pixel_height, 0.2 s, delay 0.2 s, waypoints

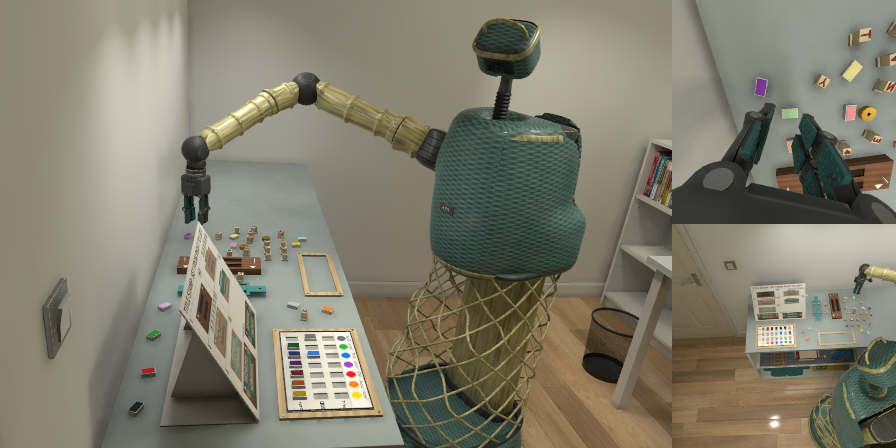R -402 704 1697, 1 100 -1, 96 -1 -29, 34. Base. Camera 799, 3 37 93, 100 -9 0

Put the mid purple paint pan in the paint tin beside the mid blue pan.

R188218073501494501500 B500500500
